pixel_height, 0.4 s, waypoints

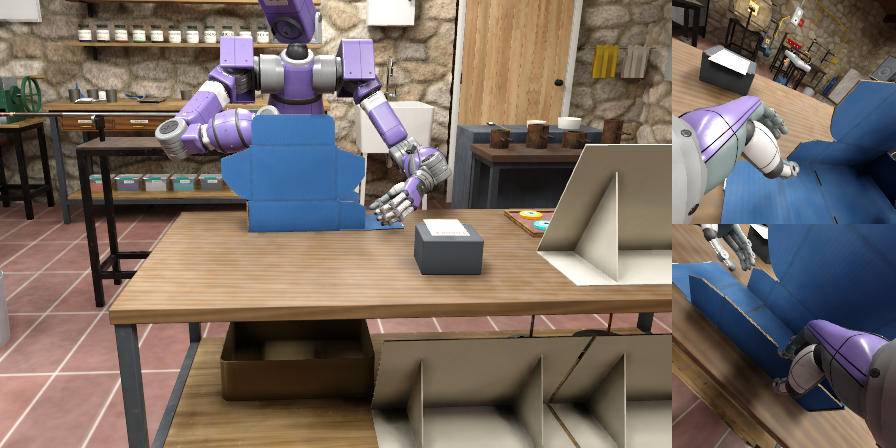R -131 370 1439, 0 100 3, 30 3 -95, 24, tips 15 27 124, 21 66 125, 4 66 125, -13 67 122. L 106 364 1326, -87 47 -13, -15 0 99, 50, tips 15 -14 124, 21 -79 125, 4 -79 126, -12 -80 122. Base. Camera 416, 0 29 96, 100 -1 0

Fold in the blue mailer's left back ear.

R285199047500500499490t500504500i500493500m500493500r500493500 L374209051500500500499t500499501i500501501m500500500r500500500 B500500500
